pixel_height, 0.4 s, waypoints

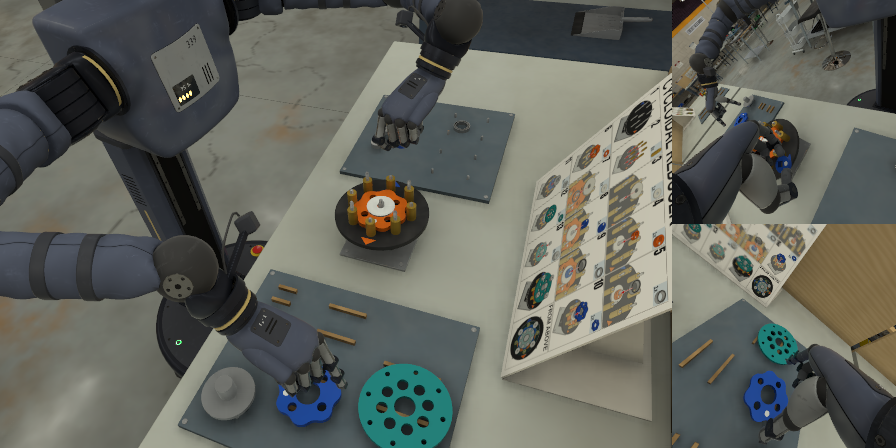R -106 633 332, 0 100 1, 93 1 -37, 69, tips 15 -11 124, 15 104 124, 6 44 74, -10 40 66, -22 39 60. L 57 585 723, 0 100 0, 80 0 61, 10, tips 18 -29 107, 18 -63 108, 6 -45 64, -10 -42 57, -22 -42 52. Base. Camera 707, -7 73 68, 100 9 0

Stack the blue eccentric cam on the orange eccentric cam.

R301381048498511500499t500501501i500500500m500500500r500500500l500500500 L389161130500536500490t500497498i501505498m500500501r500500500l500500500 B500500500
